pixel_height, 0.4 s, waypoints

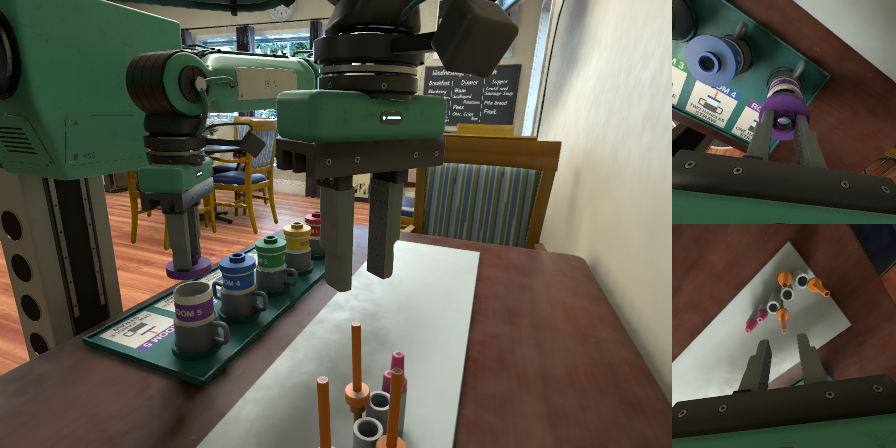R 20 109 261, 0 100 1, -81 1 -59, 29. L -190 183 462, 0 100 0, 0 0 -100, 23. Base. Camera 326, 1 28 96, 100 -2 0

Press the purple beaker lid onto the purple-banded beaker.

R359264217 L190270120500500500490 B500500500
